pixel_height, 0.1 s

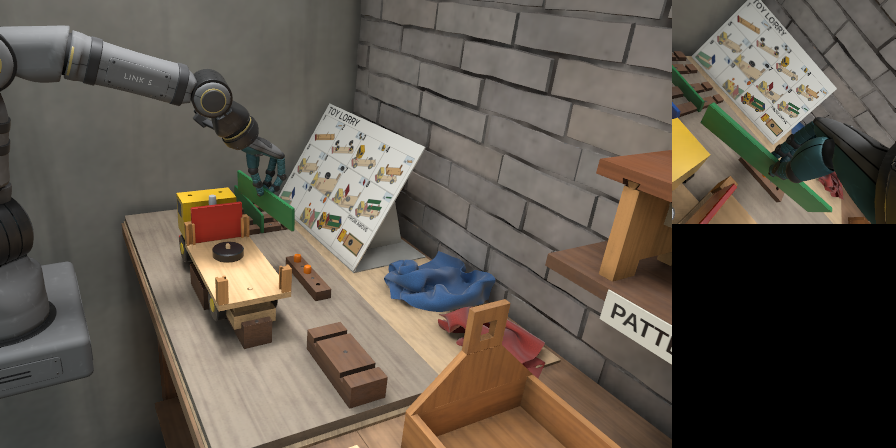R -111 372 975, -1 100 3, 85 -1 53, 1, tips 12 31 105, 20 44 106, 5 46 105. Camera 576, 2 41 91, 100 -6 0

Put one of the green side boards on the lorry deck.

R263189227501500500499t502512496i499493498m500496498
